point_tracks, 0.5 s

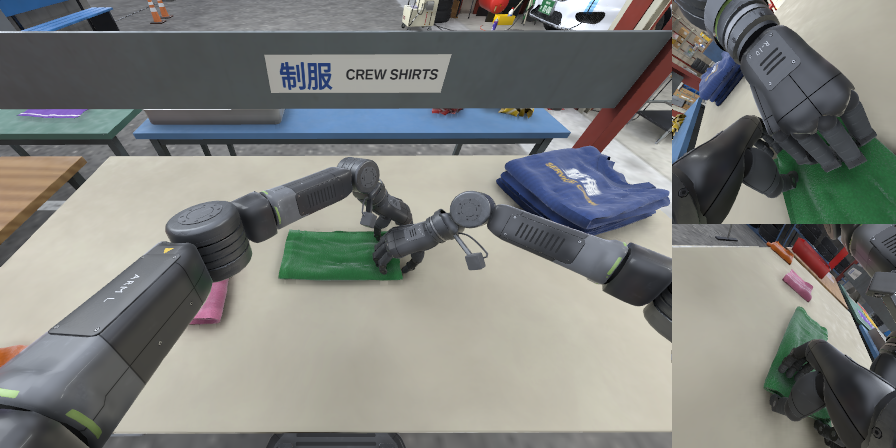R 140 107 625, -8 66 75, -100 -5 -6, 34, tips 15 22 124, 21 71 125, 4 71 125, -12 72 121, -28 72 109. L 141 35 688, -4 63 77, -100 -2 -3, 35, tips 15 -21 124, 21 -70 126, 4 -71 125, -13 -72 121, -27 -72 109. Base. Head 0 45. Camera 1356, 0 -66 -75
0: (408.1, 236.6, 0.535)
1: (404.9, 268.1, 0.627)
2: (382.5, 267.2, 0.624)
3: (0.015, 0.022, 0.124)
4: (0.021, 0.071, 0.125)
5: (0.004, 0.071, 0.125)
6: (-0.012, 0.072, 0.121)
7: (-0.028, 0.072, 0.109)
10: (399.0, 205.0, 0.595)
11: (378.3, 236.2, 0.687)
12: (399.0, 236.6, 0.689)
13: (0.015, -0.021, 0.124)
14: (0.021, -0.070, 0.126)
15: (0.004, -0.071, 0.125)
16: (-0.013, -0.072, 0.121)
17: (-0.027, -0.072, 0.109)
base: (0.000, 0.000, 0.000)
head: (0.000, 0.786)

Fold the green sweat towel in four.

0: (404.5, 237.6, 0.538)
1: (399.2, 268.9, 0.629)
2: (382.8, 268.2, 0.627)
3: (0.015, 0.028, 0.124)
4: (0.021, 0.062, 0.126)
5: (0.004, 0.063, 0.125)
6: (-0.012, 0.064, 0.121)
7: (-0.028, 0.062, 0.109)
10: (394.7, 206.2, 0.598)
11: (377.7, 237.2, 0.690)
12: (392.5, 237.5, 0.691)
13: (0.015, -0.027, 0.125)
14: (0.021, -0.058, 0.126)
15: (0.004, -0.062, 0.125)
16: (-0.013, -0.062, 0.121)
17: (-0.028, -0.063, 0.109)
